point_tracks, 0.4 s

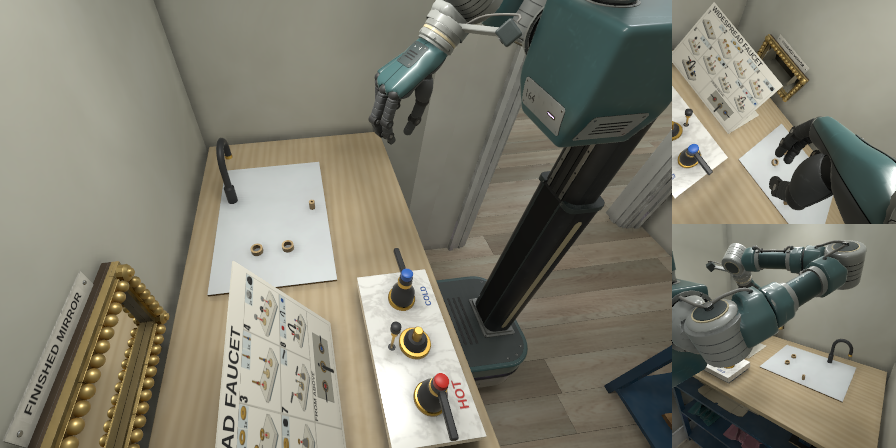R 109 -160 596, 0 68 74, -89 34 -31, 24, tips 15 28 124, 24 68 125, 7 67 125, -10 40 65, -21 39 59. Base. Camera 717, -2 -67 -74
0: (409.3, 58.8, 0.507)
1: (408.7, 126.9, 0.602)
2: (387.5, 133.4, 0.589)
3: (0.015, 0.028, 0.124)
4: (0.024, 0.068, 0.125)
5: (0.007, 0.067, 0.125)
6: (-0.010, 0.040, 0.065)
7: (-0.021, 0.039, 0.059)
base: (0.000, 0.000, 0.000)

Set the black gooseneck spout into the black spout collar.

0: (359.1, 66.8, 0.561)
1: (366.0, 127.7, 0.657)
2: (343.6, 133.3, 0.644)
3: (0.015, 0.026, 0.125)
4: (0.024, 0.067, 0.126)
5: (0.007, 0.068, 0.126)
6: (-0.010, 0.040, 0.066)
7: (-0.022, 0.039, 0.059)
